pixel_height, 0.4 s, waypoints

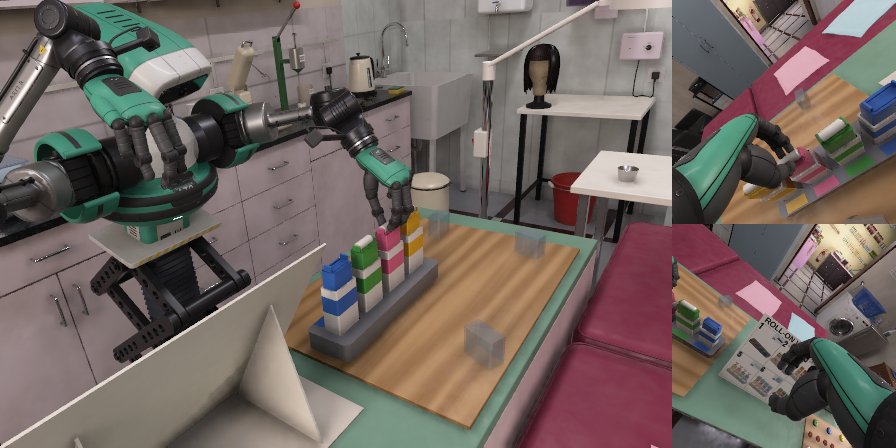R -259 188 641, 1 100 -1, 79 -1 -61, 38, tips 15 20 125, 24 73 125, 6 73 126, -10 41 66, -21 39 59. L 64 371 832, 0 100 -2, -76 1 64, 9, tips 15 -35 124, 24 -59 125, 6 -58 125, -10 -42 57, -22 -41 52. Base. Camera 546, -3 40 91, 100 9 0

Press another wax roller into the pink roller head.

R159173359500500500499t500500500m500500500r500500500l500499501 L387216184501500501491t501494498i500503499m500504499r500501504l500501503 B500500500
